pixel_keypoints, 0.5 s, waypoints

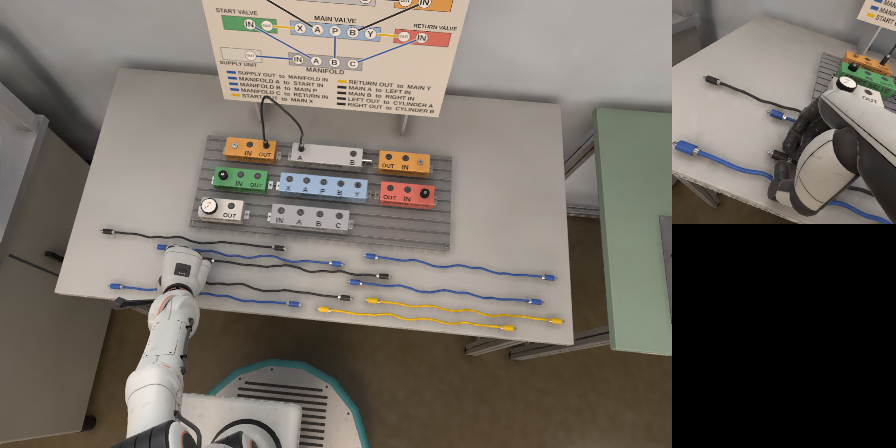R -421 137 1258, -36 30 88, 12 -92 37, 7, tips 24 46 154, 25 87 155, 9 62 105, -14 57 93, -30 55 84. Base. Camera 1230, 0 -32 -95

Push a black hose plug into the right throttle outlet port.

R340564502335585502337574500t500505500i501494501m500500500r500500500l500500500 B500500500
